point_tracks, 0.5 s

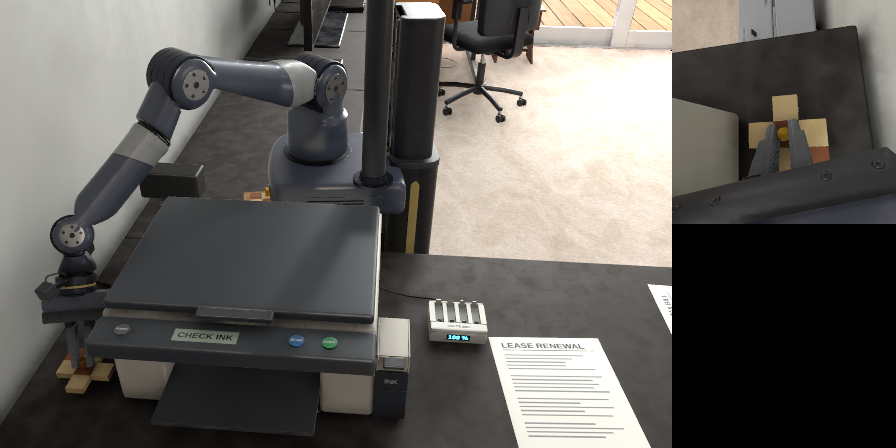R -448 241 1095, 6 100 5, -99 6 -10, 13. Base. Camera 855, 0 -84 -54
0: (76.7, 291.8, 1.089)
1: (91.8, 358.1, 1.096)
2: (72.3, 359.7, 1.093)
base: (0.000, 0.000, 0.000)

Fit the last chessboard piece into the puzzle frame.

0: (70.9, 245.6, 1.080)
1: (82.5, 313.0, 1.087)
2: (70.5, 314.0, 1.085)
